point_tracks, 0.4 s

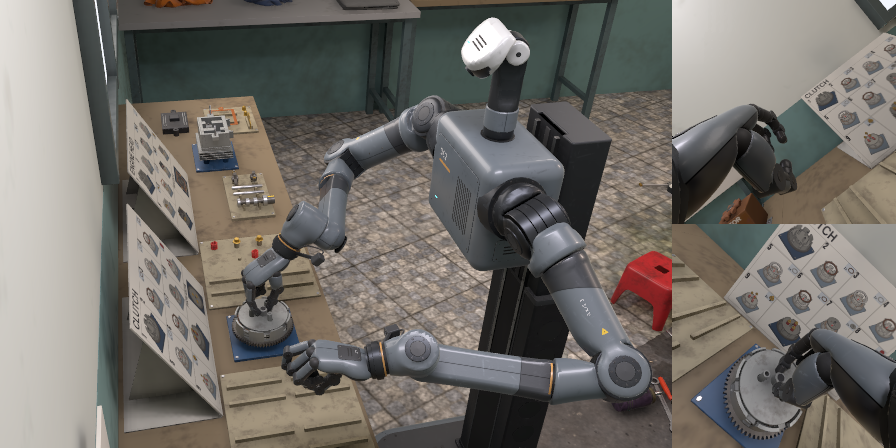R -164 184 1658, -5 85 53, -92 17 -35, 4, tips 17 32 123, 25 59 124, 6 45 63, -14 43 56. L -70 276 1308, -68 63 37, 73 54 42, 13, tips 17 -26 108, 26 -67 110, 6 -44 75, -13 -40 67. Base. Camera 1154, 4 -83 -55
0: (260.8, 261.7, 1.594)
1: (266.3, 304.8, 1.662)
2: (256.1, 307.0, 1.654)
3: (0.017, 0.032, 0.123)
4: (0.025, 0.059, 0.124)
5: (0.006, 0.045, 0.063)
6: (-0.014, 0.043, 0.056)
10: (342.1, 341.2, 1.264)
11: (302.2, 384.6, 1.315)
12: (288.0, 376.1, 1.301)
13: (0.017, -0.026, 0.108)
14: (0.026, -0.067, 0.110)
15: (0.006, -0.044, 0.075)
16: (-0.013, -0.040, 0.067)
base: (0.000, 0.000, 0.000)

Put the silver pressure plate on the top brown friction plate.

0: (260.3, 261.5, 1.595)
1: (265.7, 304.3, 1.664)
2: (255.8, 306.4, 1.656)
3: (0.017, 0.031, 0.123)
4: (0.025, 0.060, 0.125)
6: (-0.013, 0.042, 0.057)
10: (341.9, 341.0, 1.264)
11: (302.0, 384.5, 1.315)
12: (287.8, 375.9, 1.301)
14: (0.026, -0.067, 0.109)
16: (-0.013, -0.040, 0.066)
